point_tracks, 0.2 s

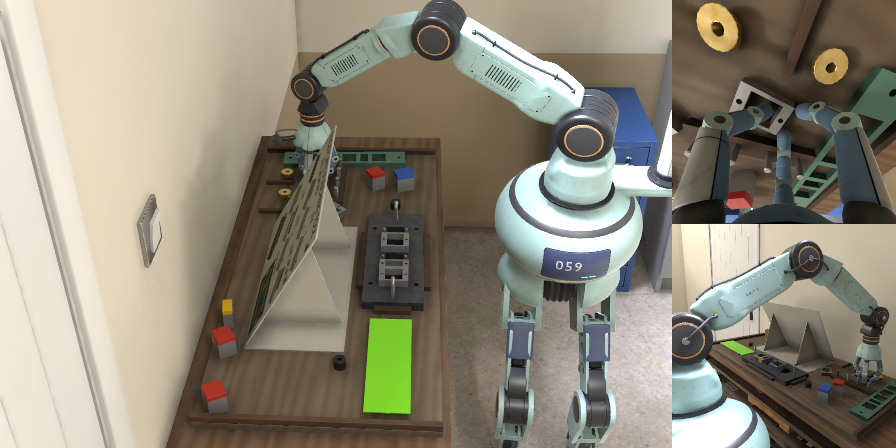R -53 -121 2195, 2 83 56, 24 -55 80, 32, tips 0 -24 146, 21 12 146, -21 12 147. Base. Camera 1165, -3 -83 -56
0: (311.8, 131.4, 2.127)
1: (310.7, 179.6, 2.174)
2: (316.3, 168.9, 2.216)
3: (0.000, -0.024, 0.146)
4: (0.021, 0.012, 0.146)
5: (-0.021, 0.012, 0.147)
base: (0.000, 0.000, 0.000)

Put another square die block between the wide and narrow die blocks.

0: (311.9, 131.3, 2.127)
1: (311.4, 178.3, 2.179)
2: (315.7, 170.1, 2.210)
3: (0.000, -0.016, 0.146)
4: (0.013, 0.008, 0.146)
5: (-0.014, 0.008, 0.147)
